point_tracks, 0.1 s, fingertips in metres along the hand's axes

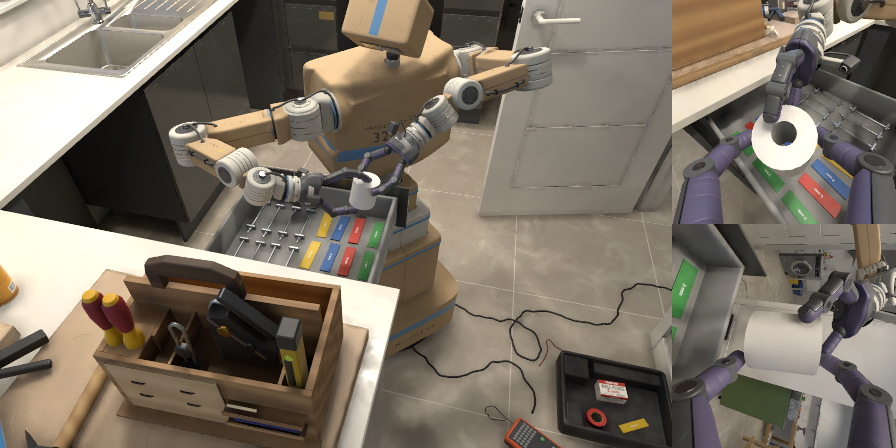R 52 -71 1157, 95 5 31, 24 -76 -60, 77, tips 0 -48 146, 0 46 147. L 76 -100 1159, -73 69 4, -51 -58 63, 57, tips 0 38 146, 0 -36 147. Camera 1738, -4 -72 -70
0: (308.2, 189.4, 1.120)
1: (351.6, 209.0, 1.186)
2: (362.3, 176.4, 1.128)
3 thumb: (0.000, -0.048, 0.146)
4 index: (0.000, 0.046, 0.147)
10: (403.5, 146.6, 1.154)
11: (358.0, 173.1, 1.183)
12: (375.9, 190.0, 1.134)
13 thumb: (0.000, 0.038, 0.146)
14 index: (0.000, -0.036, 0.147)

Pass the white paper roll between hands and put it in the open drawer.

0: (305.2, 189.2, 1.118)
1: (348.2, 210.5, 1.187)
2: (359.9, 174.4, 1.122)
3 thumb: (0.000, -0.053, 0.146)
4 index: (0.000, 0.052, 0.147)
10: (403.6, 146.5, 1.153)
11: (359.8, 174.5, 1.178)
12: (374.3, 188.3, 1.138)
13 thumb: (0.000, 0.028, 0.145)
14 index: (0.000, -0.022, 0.145)
